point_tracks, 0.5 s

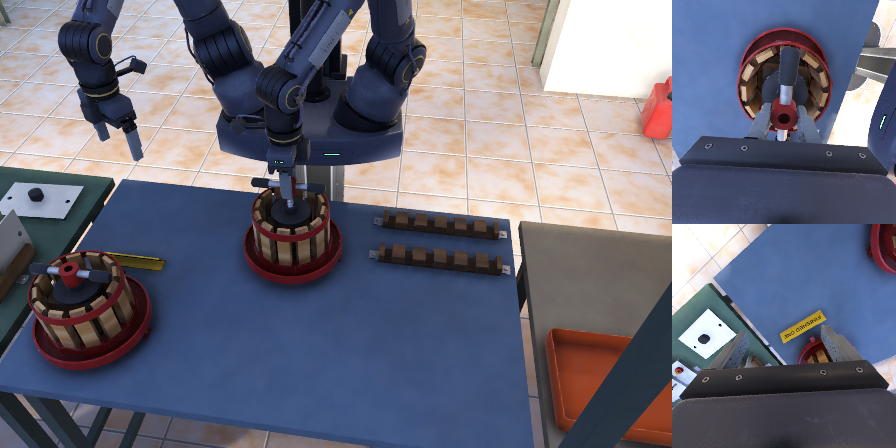R -448 -166 1136, 0 71 71, 80 43 -43, 100. L -95 -78 1113, 1 71 71, 14 -70 70, 34. Base. Camera 931, 0 -71 -70
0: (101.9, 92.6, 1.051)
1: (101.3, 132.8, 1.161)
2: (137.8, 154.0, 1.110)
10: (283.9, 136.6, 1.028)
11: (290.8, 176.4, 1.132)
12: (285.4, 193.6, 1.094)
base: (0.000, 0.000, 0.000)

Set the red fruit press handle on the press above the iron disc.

0: (101.9, 92.6, 1.051)
1: (101.3, 132.9, 1.161)
2: (137.8, 154.1, 1.110)
10: (284.6, 139.5, 1.034)
11: (289.3, 184.1, 1.126)
12: (287.2, 190.6, 1.111)
